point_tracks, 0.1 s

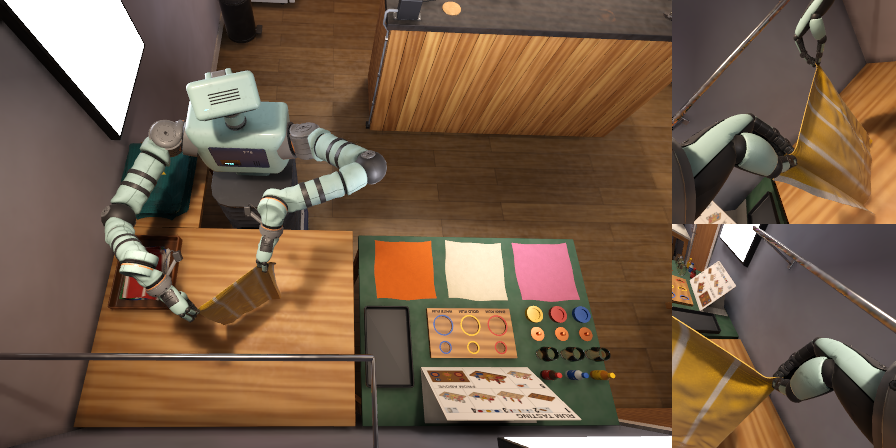R -397 242 1023, 21 43 88, 51 71 -47, 0, tips 13 38 102, 16 45 105, 4 43 103. L -214 115 1083, -13 48 87, 13 -86 49, 0, tips 13 -36 103, 18 -47 105, 4 -46 104. Base. Camera 1495, 4 -37 -93
0: (168.0, 298.2, 0.917)
1: (192.9, 306.0, 1.027)
2: (195.3, 311.8, 1.018)
3: (0.013, 0.038, 0.102)
4: (0.016, 0.045, 0.105)
5: (0.004, 0.043, 0.103)
10: (261.5, 244.5, 0.979)
11: (264.1, 258.6, 1.088)
12: (262.6, 264.7, 1.079)
13: (0.013, -0.036, 0.103)
14: (0.018, -0.047, 0.105)
15: (0.004, -0.046, 0.104)
base: (0.000, 0.000, 0.000)

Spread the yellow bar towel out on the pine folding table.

0: (174.3, 302.1, 0.916)
1: (198.5, 310.1, 1.025)
2: (200.7, 316.0, 1.015)
3: (0.015, 0.050, 0.096)
4: (0.016, 0.035, 0.100)
5: (0.004, 0.042, 0.102)
10: (267.6, 248.5, 0.976)
11: (269.7, 262.4, 1.085)
12: (268.3, 268.6, 1.076)
13: (0.013, -0.041, 0.101)
14: (0.017, -0.041, 0.103)
15: (0.003, -0.045, 0.103)
